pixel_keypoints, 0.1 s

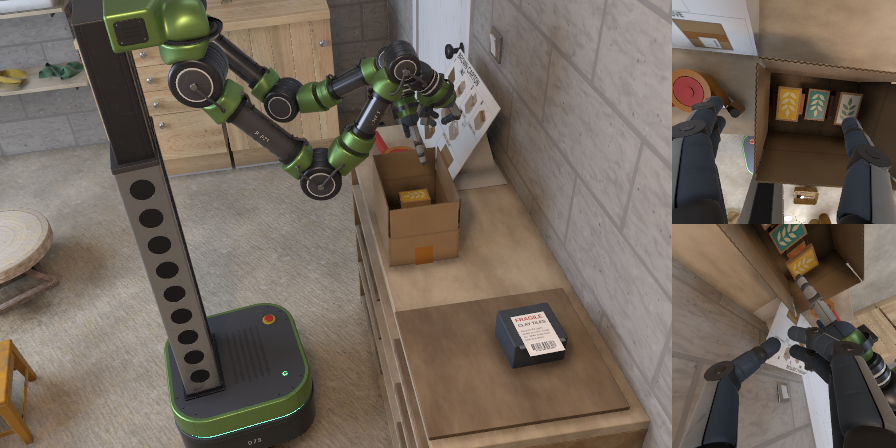R 255 -257 1646, 20 36 91, -93 -23 29, 8, tips 0 -12 144, 12 13 145, -12 13 145. L 219 -214 1819, 28 74 61, 12 60 -79, 126, tips 0 75 145, 12 -73 147, -12 -74 147. Base. Camera 1193, -8 -79 -61

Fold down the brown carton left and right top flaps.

R597348478601384482593380480t500504499i500496499m500496499 L570327498585404498574363498t500501500i500500500m500500500 B500500500
